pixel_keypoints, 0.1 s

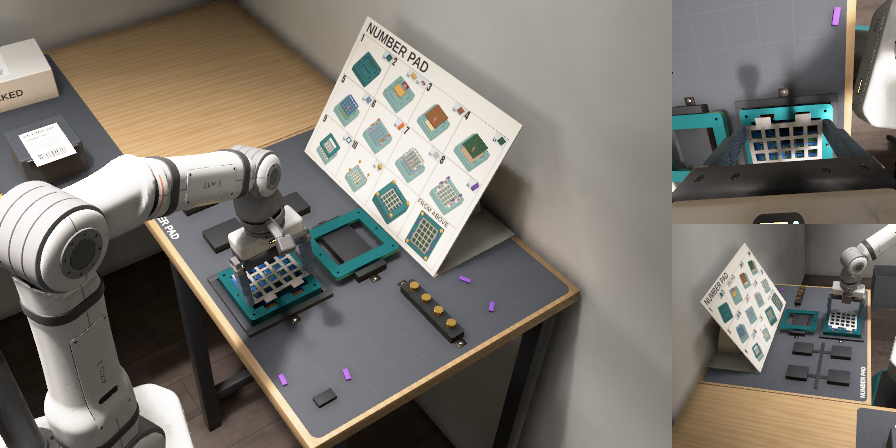R -94 94 1260, 13 76 64, -83 43 -35, 102. Camera 985, 0 -73 -69

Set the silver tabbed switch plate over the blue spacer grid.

R426507501470563501412611506
